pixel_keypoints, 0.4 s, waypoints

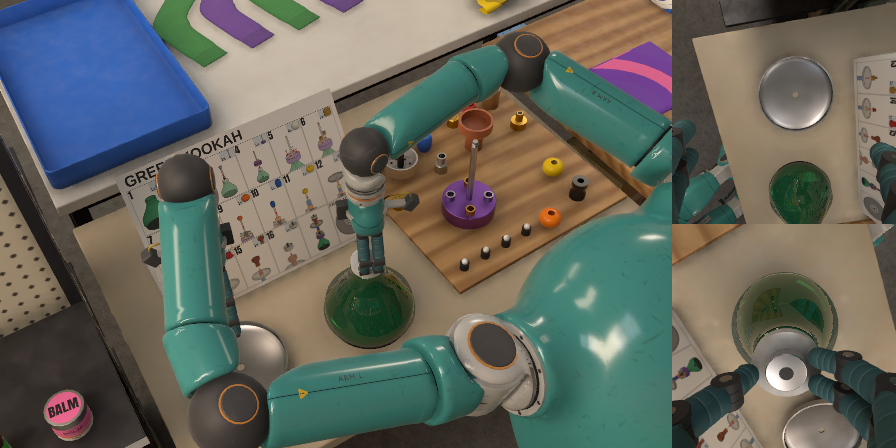R 51 49 1336, 4 65 76, 15 75 -65, 37, tips 0 -28 145, 12 26 146, -12 26 147. L -177 98 1185, 5 64 77, -31 -72 62, 126, tips 0 75 145, 12 -74 147, -12 -74 147. Base. Camera 1231, -5 -64 -76

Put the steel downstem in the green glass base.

R528454486525496497535563477t500479500i500524500m500524500 B500500500
